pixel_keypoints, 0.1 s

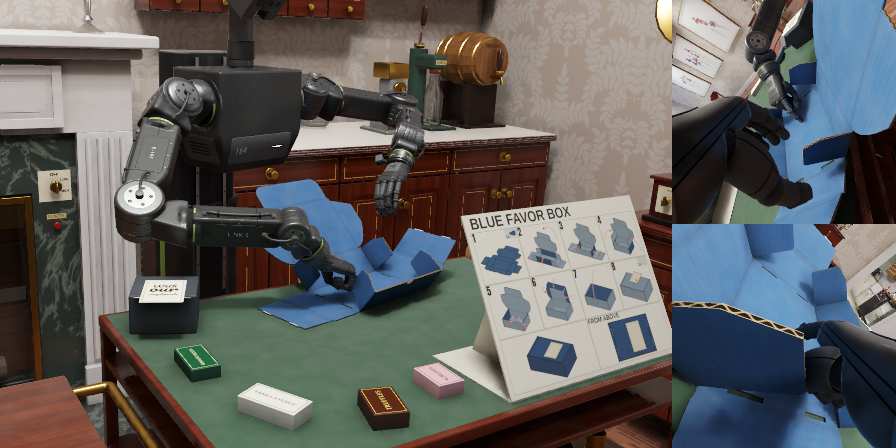R 4 155 1581, 5 95 31, 88 -19 44, 0, tips 28 65 79, 24 93 102, 5 34 53, -8 32 49, -19 32 46. L 122 -31 1776, 4 100 -1, 52 -1 86, 50, tips 13 -8 104, 17 -70 105, 4 -73 105, -10 -72 102, -23 -70 92. Base. Camera 556, 4 -97 -26

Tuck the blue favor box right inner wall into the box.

R499531502497613501505611501t500500500i501494502r500500500l500500500 L534413501546489488530487496t500495500i500503500m500502500r500503500l500500500 B500500500
